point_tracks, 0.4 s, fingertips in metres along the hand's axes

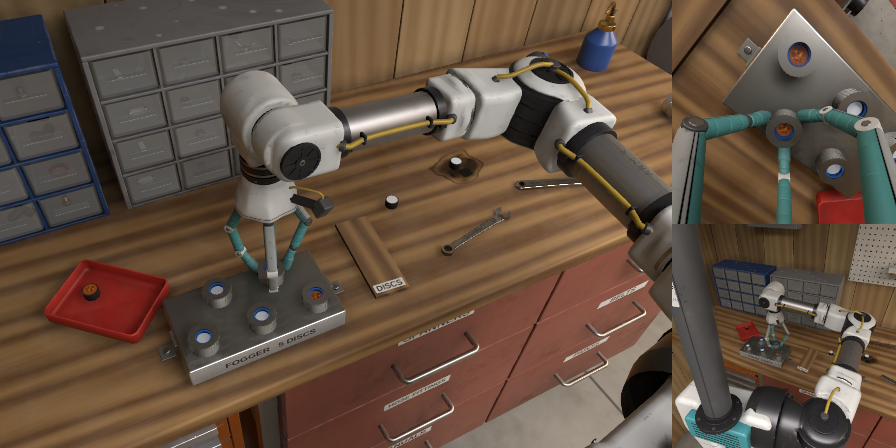R -98 73 862, -4 70 72, -79 42 -45, 35, tips 0 -23 199, 21 11 199, -22 13 199. Camera 725, 4 -69 -72
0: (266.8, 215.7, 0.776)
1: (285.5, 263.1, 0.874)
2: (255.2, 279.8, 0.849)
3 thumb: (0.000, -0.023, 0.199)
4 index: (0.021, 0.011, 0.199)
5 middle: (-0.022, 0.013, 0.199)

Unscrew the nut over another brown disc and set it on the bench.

0: (266.2, 215.3, 0.775)
1: (269.4, 260.9, 0.875)
2: (271.1, 281.6, 0.847)
3 thumb: (0.000, -0.011, 0.196)
4 index: (0.006, 0.002, 0.194)
5 middle: (-0.006, 0.005, 0.194)
